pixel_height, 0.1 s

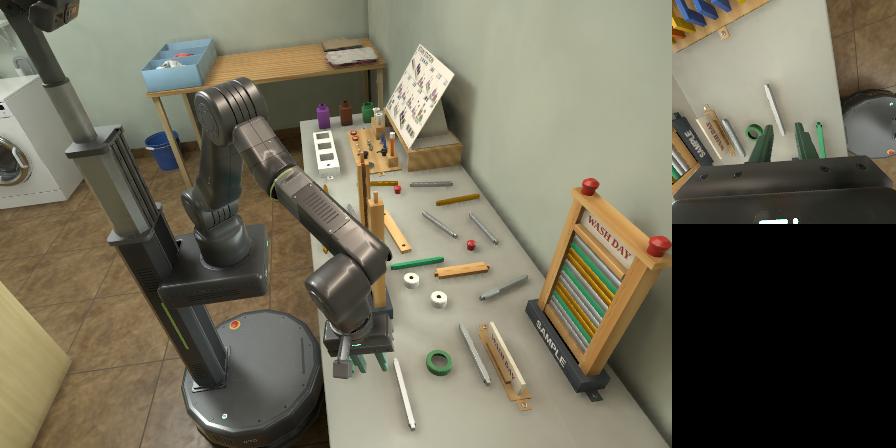R 9 653 404, 22 98 3, -97 22 10, 30. Base. Camera 814, -6 62 78, 100 9 0

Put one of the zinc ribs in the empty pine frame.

R388375132496482496500 B500500500
